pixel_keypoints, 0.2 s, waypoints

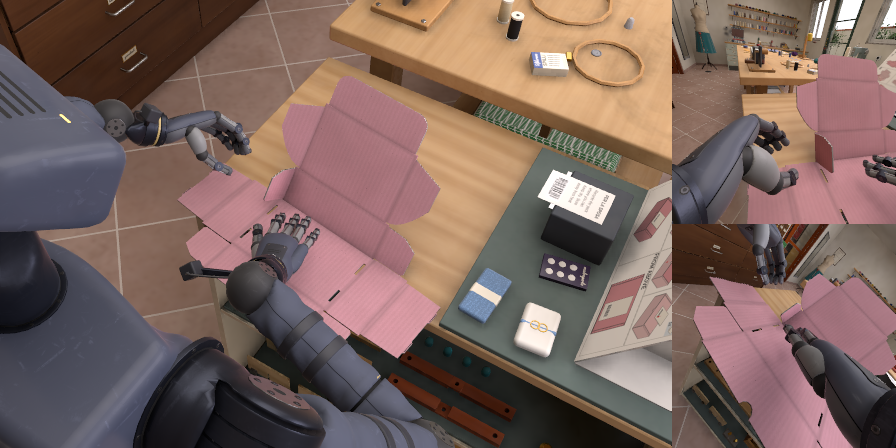R -100 84 1186, 4 46 89, 20 -87 45, 28, tips 56 104 74, 27 143 97, 4 150 106, -18 145 98, -40 121 88. L -183 -118 1268, 64 67 37, -53 74 -41, 37, tips 15 -21 124, 21 -73 125, 4 -74 125, -13 -74 121, -28 -76 109. Base. Camera 1800, 3 -62 -78

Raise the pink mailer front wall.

R433523498440587499445553497t500500501i500500500m500503495r500500500l499502497 L347333492384423496405386497t500501500i500499500m500500500r500500500l500500500 B500500500
